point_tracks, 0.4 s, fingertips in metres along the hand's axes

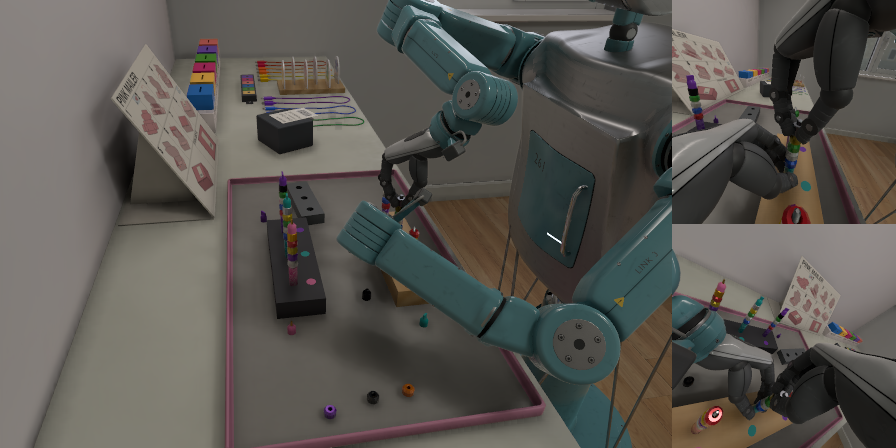R 111 -40 834, -3 84 54, -80 -34 49, 5, tips 15 37 123, 23 54 124, 6 60 125. L 108 20 872, 59 35 73, 57 46 -68, 6, tips 14 -37 124, 24 -57 125, 6 -59 126. Base. Camera 547, 3 -84 -54
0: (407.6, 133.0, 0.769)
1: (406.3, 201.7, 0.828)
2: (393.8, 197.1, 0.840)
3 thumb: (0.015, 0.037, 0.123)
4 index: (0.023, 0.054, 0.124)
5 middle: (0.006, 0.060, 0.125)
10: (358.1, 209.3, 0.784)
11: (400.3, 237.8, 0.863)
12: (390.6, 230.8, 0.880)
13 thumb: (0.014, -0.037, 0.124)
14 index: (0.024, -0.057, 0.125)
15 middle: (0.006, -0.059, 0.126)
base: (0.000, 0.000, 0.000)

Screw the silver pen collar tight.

0: (407.8, 132.6, 0.770)
1: (405.2, 201.1, 0.828)
2: (395.3, 197.2, 0.839)
3 thumb: (0.017, 0.049, 0.119)
4 index: (0.022, 0.052, 0.123)
5 middle: (0.006, 0.050, 0.121)
10: (357.4, 209.8, 0.784)
11: (398.4, 237.3, 0.865)
12: (391.0, 232.0, 0.878)
13 thumb: (0.016, -0.052, 0.118)
14 index: (0.022, -0.050, 0.122)
15 middle: (0.006, -0.050, 0.122)
